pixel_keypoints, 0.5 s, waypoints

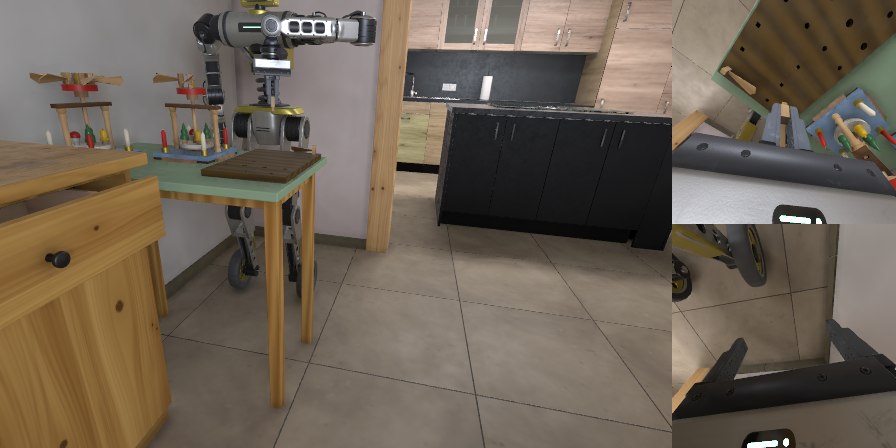R -565 -158 1926, 2 91 42, -99 -4 16, 110. L -203 -396 1169, -4 93 36, -95 7 -29, 10. Base. Camera 1032, 4 -93 -36

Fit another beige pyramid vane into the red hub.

R389421500 L402232496403294504408295488 B500500500
